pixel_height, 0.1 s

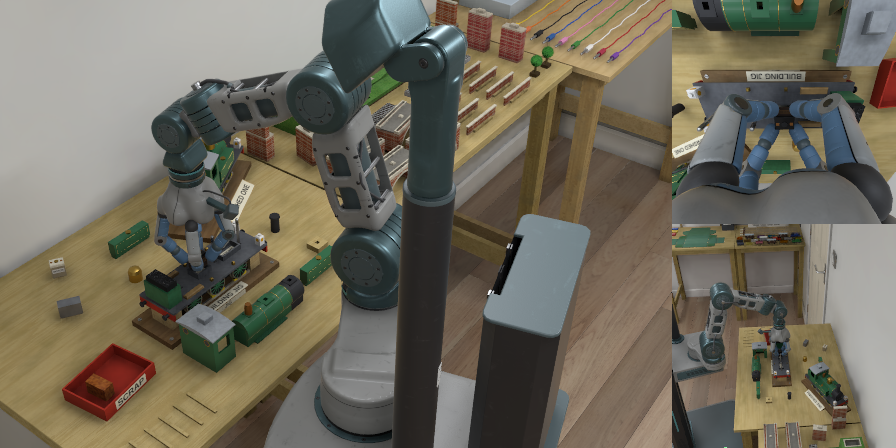R -251 1014 1254, 0 100 0, -99 0 -12, 27, tips 0 -23 157, 24 0 157, 0 24 157, -23 0 157. Base. Camera 1121, 0 60 80, 100 1 0

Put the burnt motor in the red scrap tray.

R188248130500498500485t500506498i493500497m500492497r509500496 B500500500
